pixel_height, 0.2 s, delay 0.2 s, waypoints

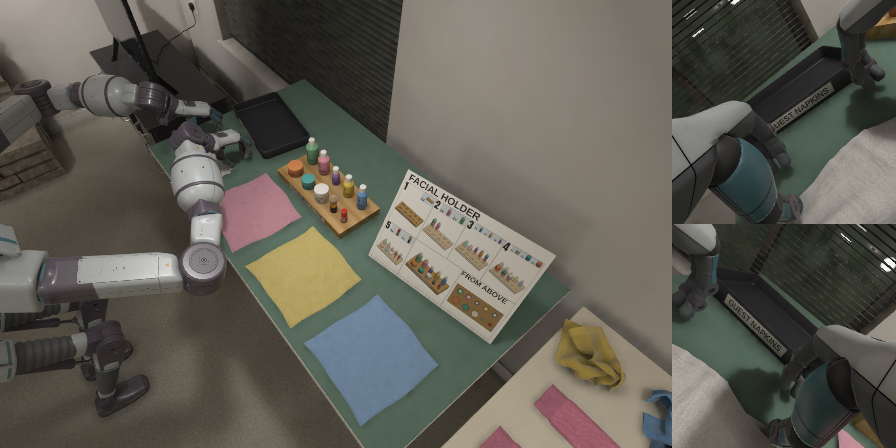R -372 1027 1083, 15 98 10, 67 -17 72, 40, tips 21 28 154, 30 89 154, 6 88 155. L -500 1027 1234, 14 98 11, -88 17 -45, 39, tips 23 -29 154, 30 -88 154, 6 -88 155. Base. Camera 1054, -1 80 60, 100 1 0

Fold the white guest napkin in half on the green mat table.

R236158027500500500502t499498500i500500500m500500500 L208130025500500500502t498502499i500499500m500499499 B500500500
